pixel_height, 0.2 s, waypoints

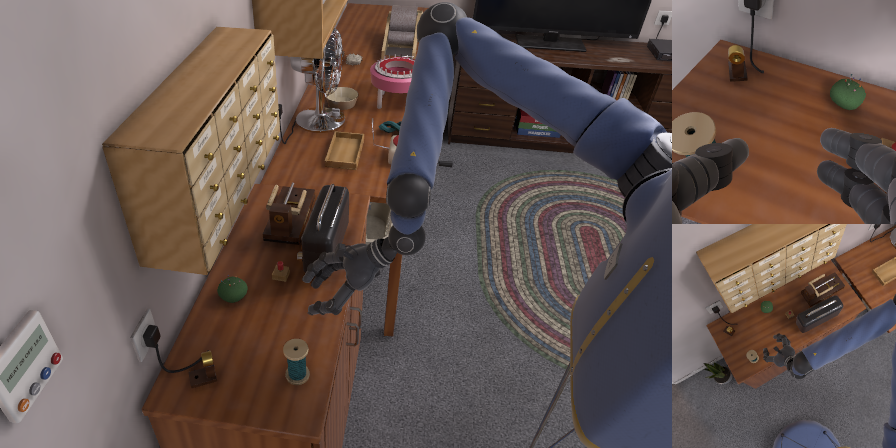R -45 913 862, -74 67 2, -6 -9 99, 60, tips 0 -42 177, 15 40 178, -15 41 179. Camera 1074, 0 63 77, 100 0 0

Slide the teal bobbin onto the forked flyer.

R324334120489500513500t500500500i500500500m500500500
